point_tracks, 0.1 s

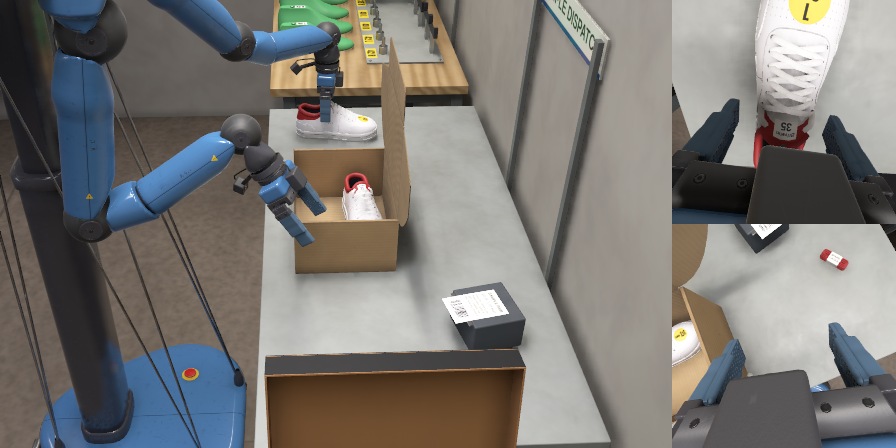R -47 -2 1526, 57 73 38, -21 57 -79, 94. L -26 -330 2260, -1 81 58, -7 58 -81, 94. Base. Camera 1137, 1 -81 -59
0: (273.7, 175.7, 1.481)
1: (317.4, 205.9, 1.571)
2: (303.5, 239.5, 1.481)
10: (325.9, 69.9, 2.190)
11: (324.2, 117.8, 2.214)
12: (327.3, 99.5, 2.306)
base: (0.000, 0.000, 0.000)

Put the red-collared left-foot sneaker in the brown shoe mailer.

0: (273.7, 175.8, 1.481)
1: (317.5, 206.0, 1.571)
2: (303.6, 239.6, 1.481)
10: (326.0, 76.3, 2.202)
11: (324.2, 123.9, 2.225)
12: (327.6, 105.5, 2.318)
